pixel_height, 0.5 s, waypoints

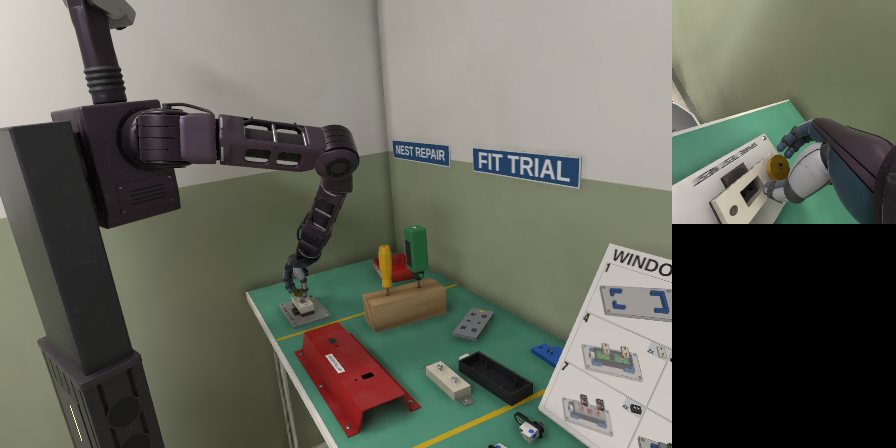R -159 495 1100, 0 100 0, -67 0 74, 38, tips 13 14 105, 21 65 105, 5 65 105, -9 33 55, -18 32 50. Base. Camera 549, -3 28 96, 99 11 0

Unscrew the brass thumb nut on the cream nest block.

R297289056501574500500t500500500i500500500m500500500r500500499l500500500 B500500500
